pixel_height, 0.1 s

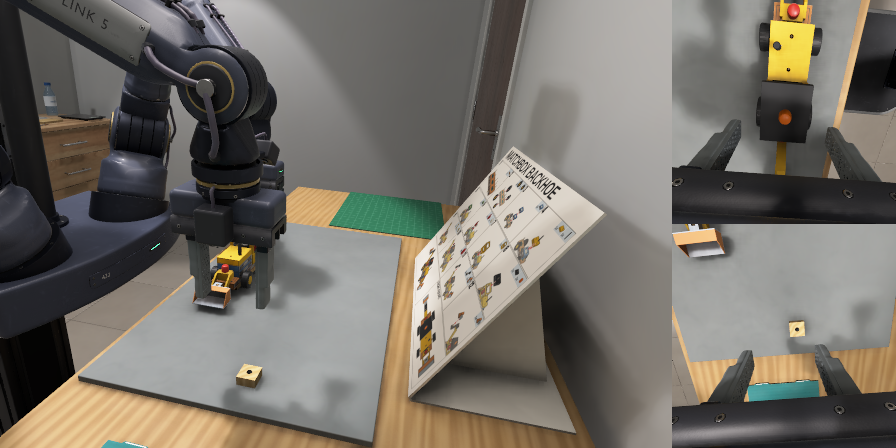R -102 239 405, 0 100 4, 98 1 -21, 62. L -142 273 712, 0 100 0, -98 0 20, 86. Base. Camera 369, 2 35 94, 100 -7 0

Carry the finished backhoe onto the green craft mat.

R232290130500500500500 L250236068500500500500
